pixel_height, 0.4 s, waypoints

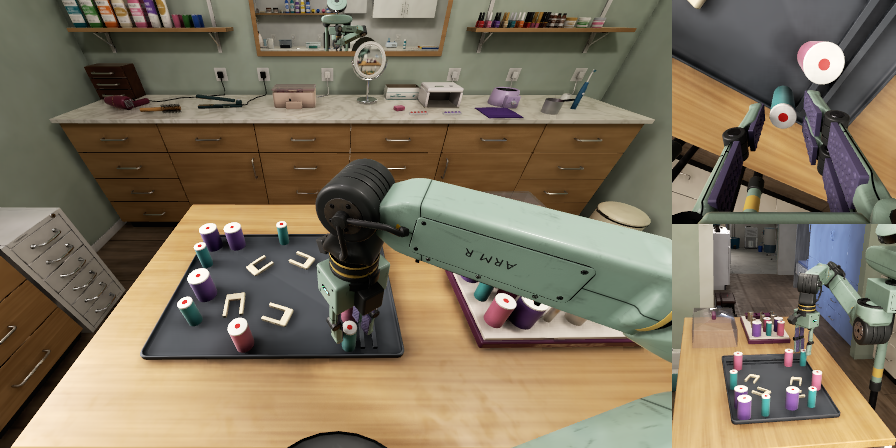R 24 401 233, 0 100 0, 86 0 51, 37. Base. Camera 473, 0 63 78, 100 0 0

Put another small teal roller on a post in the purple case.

R349326065500500500479 B500500500
